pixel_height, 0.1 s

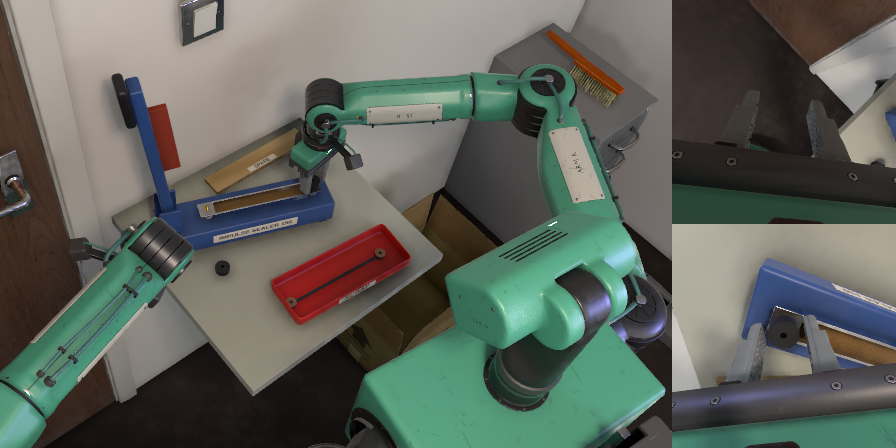R 95 1125 927, 0 100 0, -62 0 -78, 36. L -217 1039 577, -41 91 10, 24 1 97, 46. Base. Camera 1216, 10 80 59, 99 -12 0

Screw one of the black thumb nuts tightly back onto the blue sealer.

R312180092500502500500 L112304177 B500500500
